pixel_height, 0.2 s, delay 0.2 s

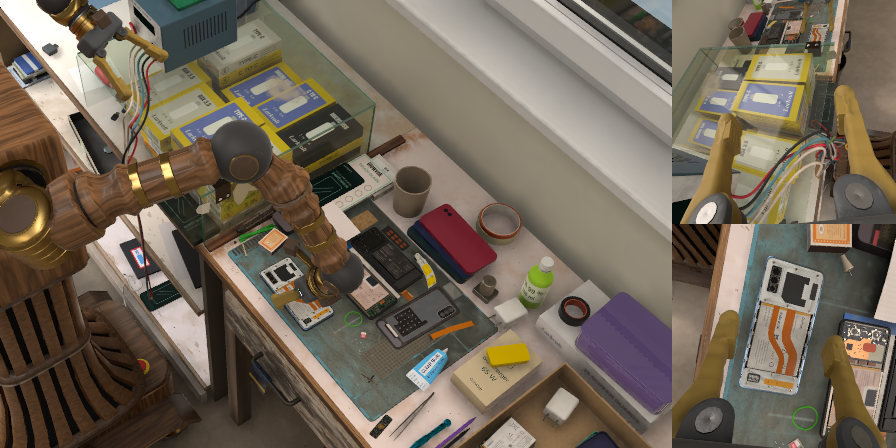R 37 1426 926, -30 86 40, 80 0 60, 90. L -277 1199 1243, 76 53 -38, -47 5 -88, 100. Camera 1465, 6 80 60, 100 -7 0

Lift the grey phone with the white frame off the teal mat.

R301293018500500499500 L142073266500500500500
